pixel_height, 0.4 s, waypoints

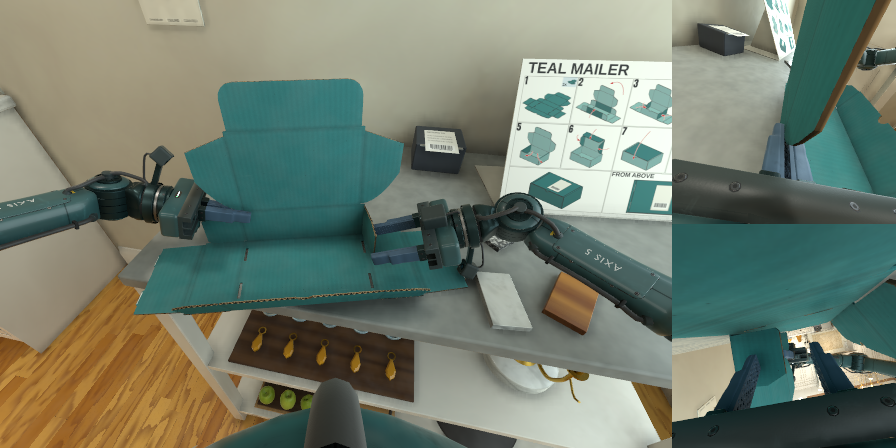R 74 359 350, -93 35 9, -10 1 -100, 58. L -165 338 401, 96 26 9, 10 -3 -99, 3. Base. Head 0 42. Camera 407, 0 67 74, 100 0 0

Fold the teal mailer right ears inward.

R341233048500505500499 L244214068501499500497 B500500500 E499500
